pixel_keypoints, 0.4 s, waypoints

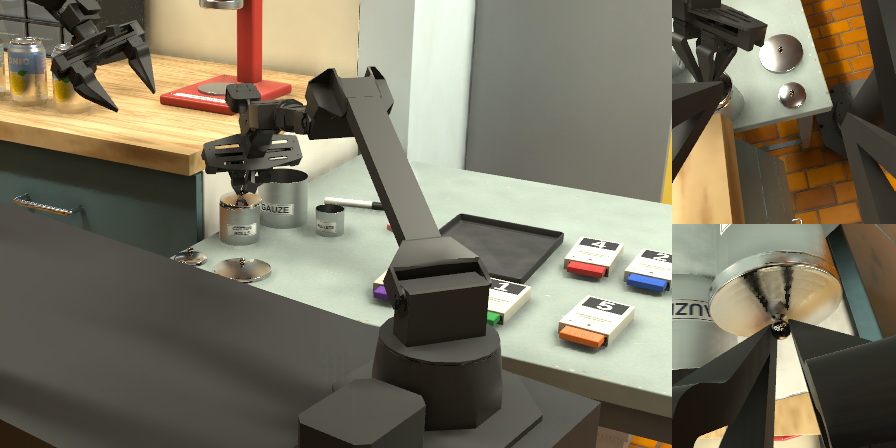R -151 -59 1785, -26 49 83, -93 11 -36, 8. L -310 -193 1696, 58 80 -12, -74 46 -49, 66. Camera 643, 3 -94 -34

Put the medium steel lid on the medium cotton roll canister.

R419382501410442500398444502 L253216500
